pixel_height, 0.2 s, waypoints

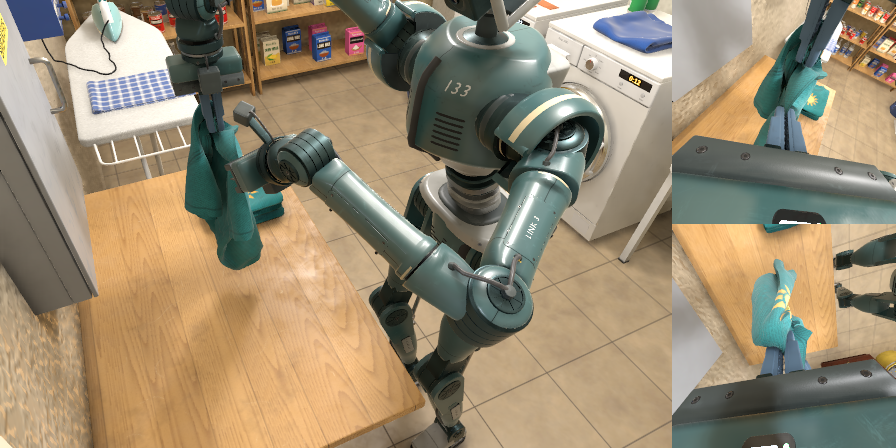R -209 468 766, 0 100 -1, 93 1 37, 5. L -161 505 691, -58 52 62, 73 -1 69, 3. Base. Camera 928, 0 68 74, 100 0 0

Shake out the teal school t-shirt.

R214122459501496500540 L239166423495502495501 B500500500
